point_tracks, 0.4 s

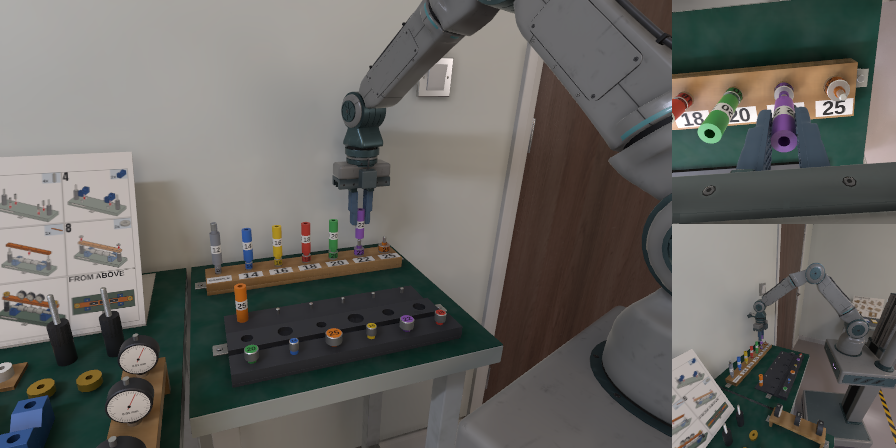R 51 -12 857, -1 94 35, 95 -10 30, 18. Base. Camera 392, 1 -94 -35
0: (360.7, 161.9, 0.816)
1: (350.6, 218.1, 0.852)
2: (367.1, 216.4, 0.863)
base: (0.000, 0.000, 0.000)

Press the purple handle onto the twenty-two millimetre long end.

0: (360.8, 165.6, 0.818)
1: (354.6, 221.1, 0.856)
2: (363.4, 220.2, 0.862)
